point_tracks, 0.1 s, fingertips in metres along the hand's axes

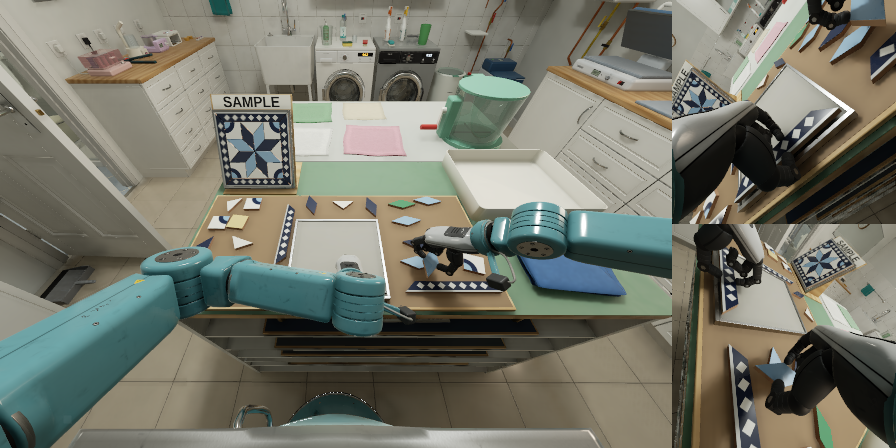R 222 91 530, 0 66 75, -70 -53 47, 17, tips 17 24 107, 17 68 108, 7 45 63. L 22 148 512, -11 64 76, 2 76 -65, 12, tips 17 -29 106, 18 -66 108, 6 -45 63. Base. Head 0 49. Camera 510, 0 -66 -75
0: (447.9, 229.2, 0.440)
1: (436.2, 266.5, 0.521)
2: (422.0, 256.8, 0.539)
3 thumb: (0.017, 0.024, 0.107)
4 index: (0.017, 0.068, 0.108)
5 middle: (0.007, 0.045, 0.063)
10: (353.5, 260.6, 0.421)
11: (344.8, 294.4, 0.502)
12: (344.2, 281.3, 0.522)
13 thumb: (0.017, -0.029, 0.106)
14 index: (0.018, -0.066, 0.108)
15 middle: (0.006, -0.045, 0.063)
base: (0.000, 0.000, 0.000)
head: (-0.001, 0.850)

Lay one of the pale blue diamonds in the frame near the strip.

0: (448.0, 229.2, 0.440)
1: (433.2, 264.4, 0.525)
2: (424.8, 258.7, 0.535)
3 thumb: (0.018, 0.036, 0.103)
4 index: (0.019, 0.056, 0.103)
10: (353.4, 262.6, 0.422)
11: (344.7, 293.5, 0.507)
12: (344.3, 285.2, 0.520)
13 thumb: (0.017, -0.039, 0.101)
14 index: (0.020, -0.056, 0.103)
15 middle: (0.006, -0.044, 0.063)
head: (-0.004, 0.850)
